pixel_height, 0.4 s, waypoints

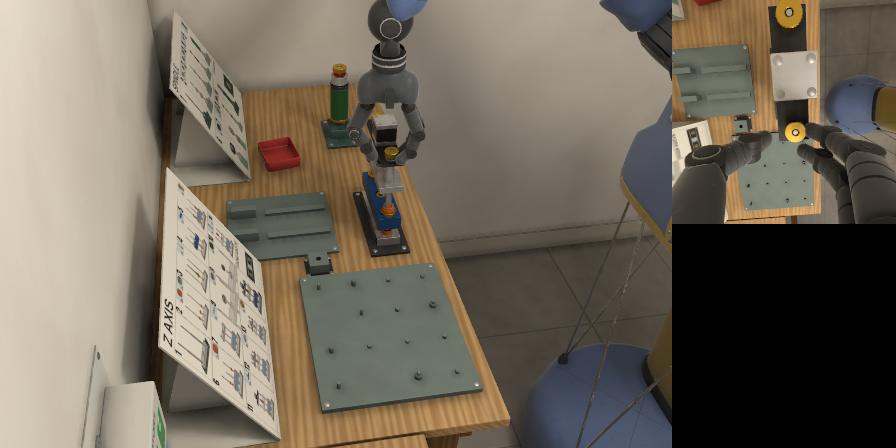R 95 745 1106, 1 100 0, 100 -1 3, 36, tips 0 -27 176, 15 35 180, -15 29 179. Base. Camera 976, 0 64 77, 100 0 0

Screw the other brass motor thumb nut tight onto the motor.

R392147232500486501493t500500500i500490498m500497499 B500500500
